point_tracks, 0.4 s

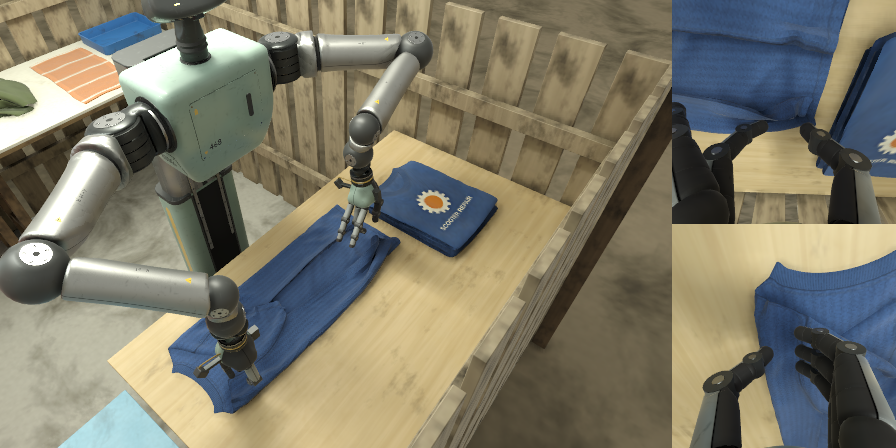R -208 338 1064, 1 69 73, -71 -50 49, 24, tips 0 -22 145, 23 20 147, 0 20 146, -23 20 146. L 94 -2 1328, 16 76 63, 64 -57 52, 36, tips 0 28 145, 23 -102 129, 0 -26 146, -23 -103 129. Base. Camera 1056, -2 -69 -72
0: (234.8, 345.4, 0.977)
1: (249.7, 378.1, 1.054)
2: (237.7, 365.4, 1.075)
3: (0.000, -0.022, 0.145)
4: (0.023, 0.020, 0.147)
5: (0.000, 0.020, 0.146)
6: (-0.023, 0.020, 0.146)
10: (362.9, 188.2, 1.252)
11: (374.1, 216.7, 1.343)
12: (362.1, 227.9, 1.314)
13: (0.000, 0.028, 0.145)
14: (0.023, -0.102, 0.129)
15: (0.000, -0.026, 0.146)
16: (-0.023, -0.103, 0.129)
base: (0.000, 0.000, 0.000)

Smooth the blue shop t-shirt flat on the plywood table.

0: (234.5, 355.9, 0.985)
1: (249.4, 387.7, 1.061)
2: (237.5, 374.9, 1.083)
6: (-0.023, 0.020, 0.147)
10: (362.9, 188.2, 1.252)
11: (374.1, 216.8, 1.342)
12: (362.1, 228.0, 1.313)
14: (0.023, -0.103, 0.129)
